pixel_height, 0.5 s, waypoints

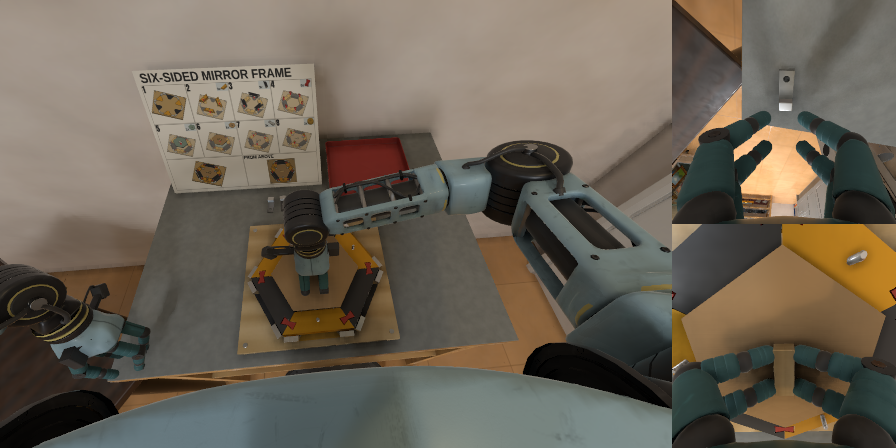R -46 553 218, 0 100 0, -9 0 100, 13, tips 19 -14 108, 19 14 108, -19 15 108, -19 -14 108. L -389 545 42, 9 96 -26, 95 0 31, 27, tips 19 22 131, 19 -21 131, -19 -21 131, -19 22 131. Base. Head -5 58. Camera 587, 0 85 53, 100 0 0

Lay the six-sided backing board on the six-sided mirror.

R315273022500500500488t500506497i500492495m500494496r500506496 Lt500500500i500500500m500500500r500500500 B500500500
